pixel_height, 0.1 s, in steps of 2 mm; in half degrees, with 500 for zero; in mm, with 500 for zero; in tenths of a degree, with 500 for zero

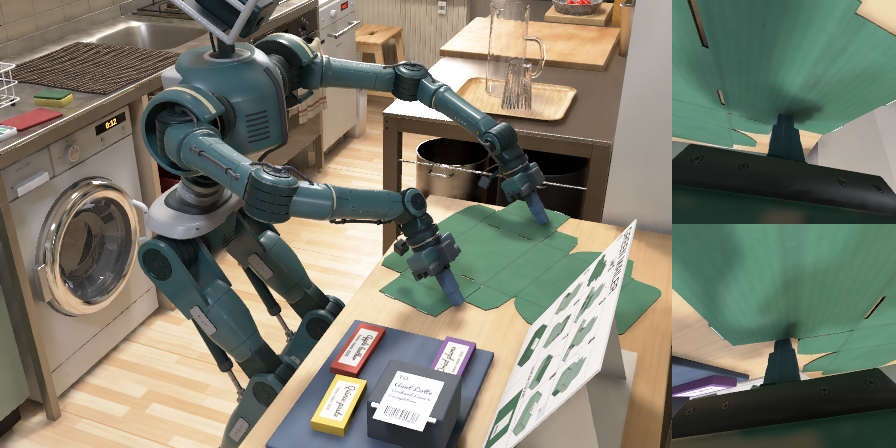R 217 866 1289, 46 82 -34, 59 0 81, 0. L 458 862 1610, 46 82 -34, 59 0 80, 0. Base. Camera 1682, -1 47 88, 100 2 0

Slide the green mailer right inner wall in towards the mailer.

R456298407500500500500 L541217409 B494500500
